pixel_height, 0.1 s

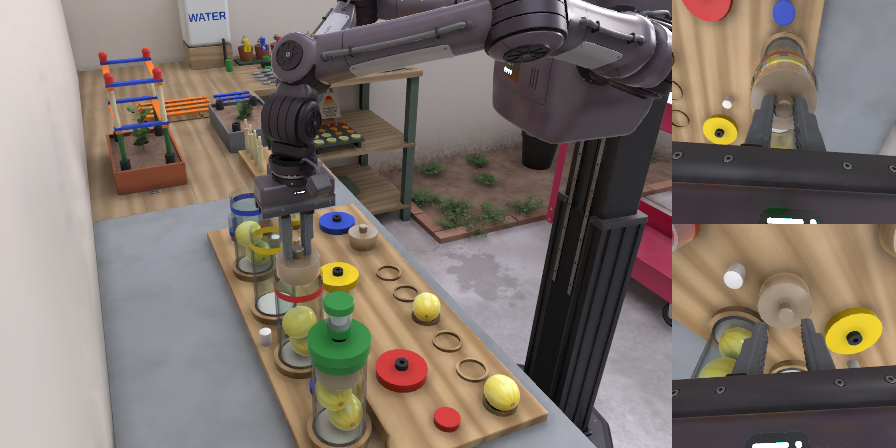R -91 613 1109, -3 98 -20, 99 0 -14, 32. L -63 482 775, 0 100 0, -93 0 -37, 19. Base. Camera 727, 0 49 87, 100 1 0

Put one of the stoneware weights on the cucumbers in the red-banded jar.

R294216113 L296257227500500500490 B500500500
